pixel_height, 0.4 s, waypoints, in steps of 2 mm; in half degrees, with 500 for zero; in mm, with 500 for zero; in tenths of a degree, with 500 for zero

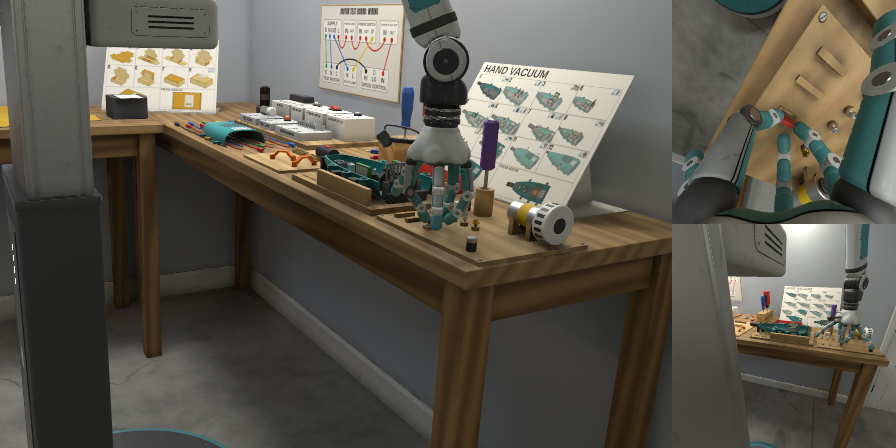R 177 294 1132, 0 100 0, 98 0 19, 24, tips 0 -15 147, 112 -36 129, 11 17 149, -14 19 146, -113 -36 129. Base. Camera 1179, 1 27 96, 100 -4 0

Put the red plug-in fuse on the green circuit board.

R433213442501500499508t500495500i500500500m503504499r497504500l501500502 B500500500
